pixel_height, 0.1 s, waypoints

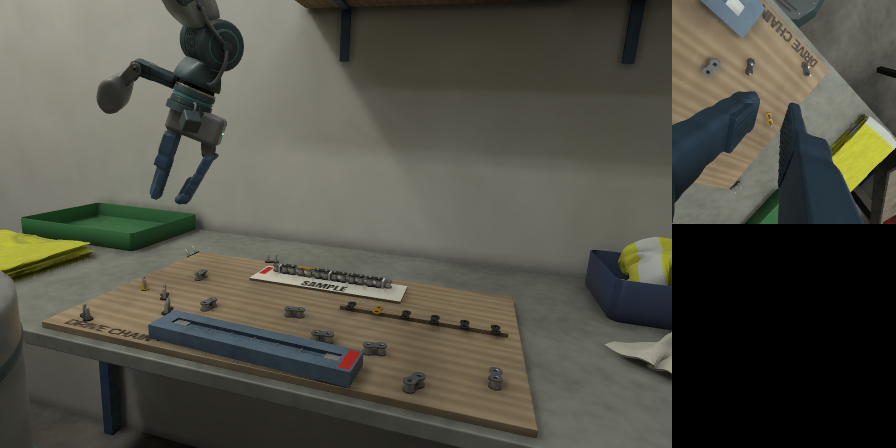R -279 124 730, -33 94 -3, -94 -34 -10, 24. Base. Camera 345, 1 22 98, 100 -5 0

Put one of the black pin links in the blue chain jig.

R161191221500500500499 B500501500
